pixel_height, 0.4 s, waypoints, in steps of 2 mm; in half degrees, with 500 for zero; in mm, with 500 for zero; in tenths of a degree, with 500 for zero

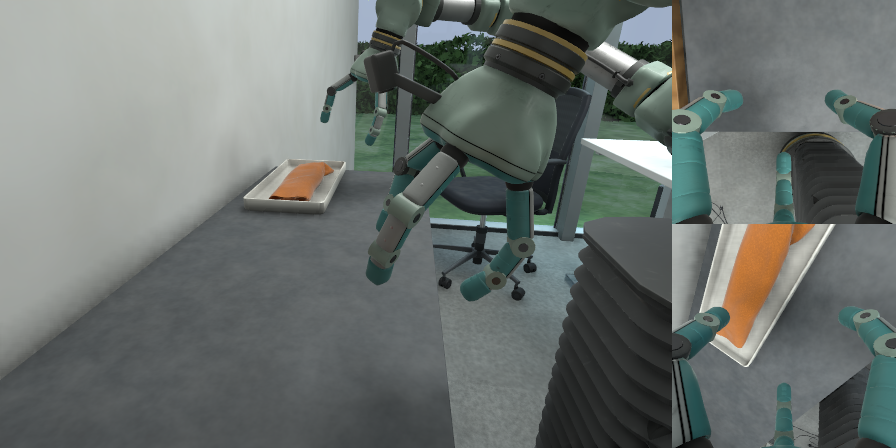R 43 127 876, -30 95 4, 94 31 -13, 115, tips 0 -65 147, 57 33 147, -57 33 147. L 67 149 321, -40 91 6, -31 -20 93, 90, tips 0 53 147, 45 -27 147, -46 -27 147. Base. Camera 1060, 0 36 93, 100 -1 0

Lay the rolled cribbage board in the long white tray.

done
